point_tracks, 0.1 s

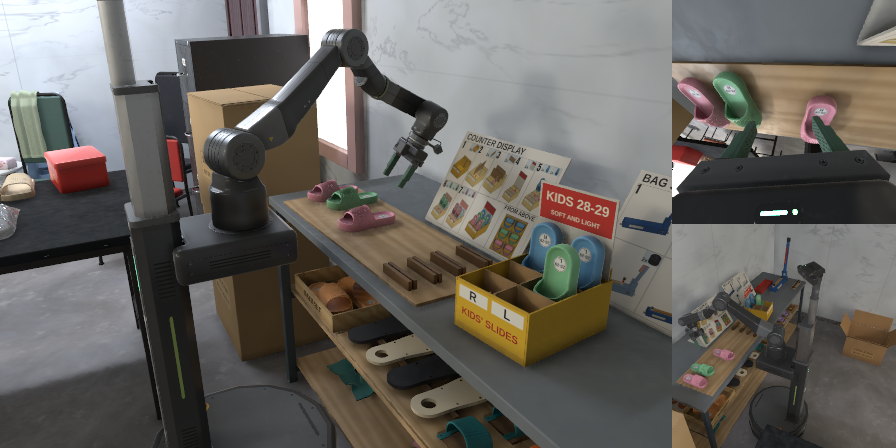R 185 -147 1797, -50 83 25, 42 49 -76, 79. Base. Camera 621, -4 -94 -35
0: (413.6, 144.2, 1.766)
1: (385.6, 170.2, 1.834)
2: (401.3, 183.6, 1.759)
base: (0.000, 0.000, 0.000)

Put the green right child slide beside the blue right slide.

0: (404.4, 146.7, 1.826)
1: (378.0, 174.2, 1.884)
2: (393.6, 184.2, 1.803)
